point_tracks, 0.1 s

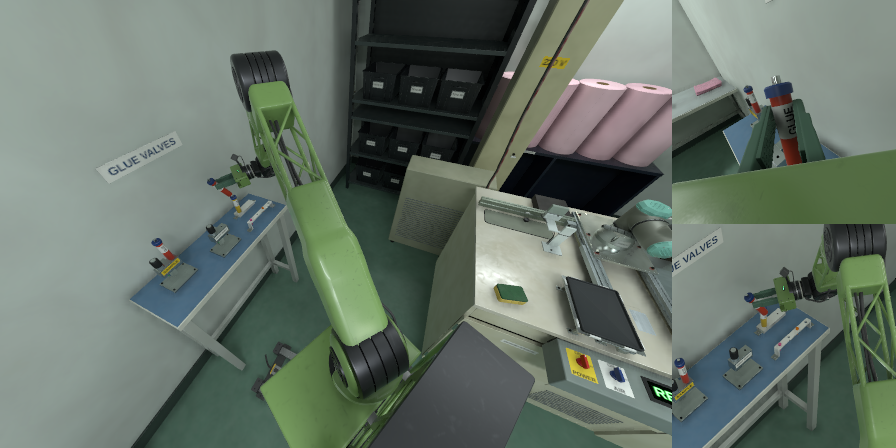R -517 -164 954, -87 43 -23, -48 -67 56, 24. Base. Camera 877, 0 -69 -73
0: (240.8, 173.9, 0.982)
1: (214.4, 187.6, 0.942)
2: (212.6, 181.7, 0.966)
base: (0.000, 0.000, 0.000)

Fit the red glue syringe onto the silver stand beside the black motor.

0: (240.4, 190.0, 0.998)
1: (211.0, 197.5, 0.939)
2: (210.0, 192.3, 0.961)
